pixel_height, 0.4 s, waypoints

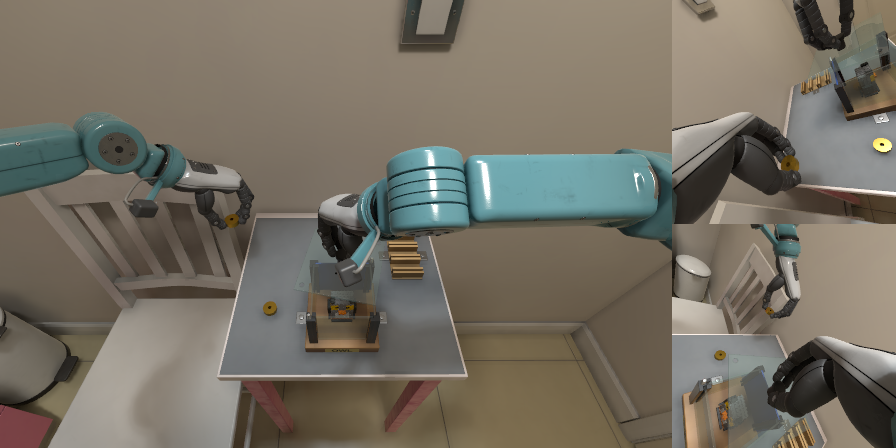R 9 377 278, 0 100 1, -56 -1 83, 14, tips 15 31 124, 24 60 125, 6 61 125. L -194 413 385, 0 100 0, -82 0 -58, 20, tips 14 -28 125, 24 -62 125, 7 -63 125. Base. Head 0 48. Camera 556, 0 74 67, 100 0 0

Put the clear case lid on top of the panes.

R341270162500476500486t501510497i499495498m500495498 L231218143500500500485t501491498i499504499m499505498 E501500
